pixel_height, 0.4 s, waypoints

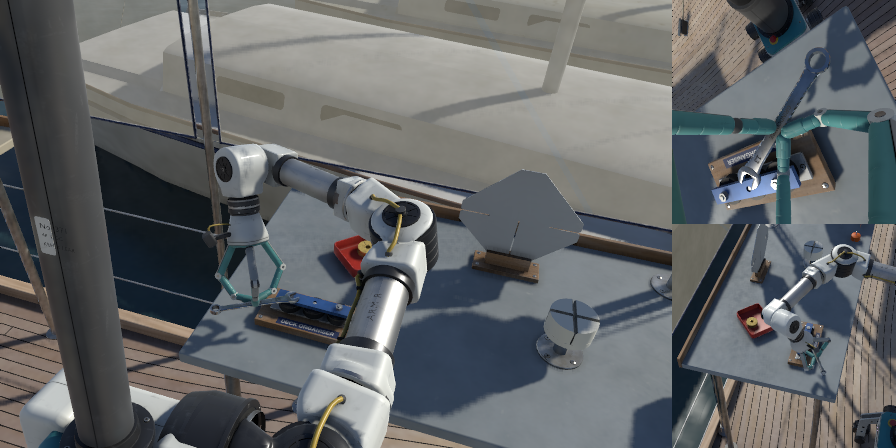R -126 805 754, 11 90 -42, -21 43 88, 4, tips 0 -16 166, 4 1 166, -4 2 166. Camera 855, 2 61 79, 100 -4 0

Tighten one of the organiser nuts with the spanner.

R245314031497492501503t500515491i483491489m517491489
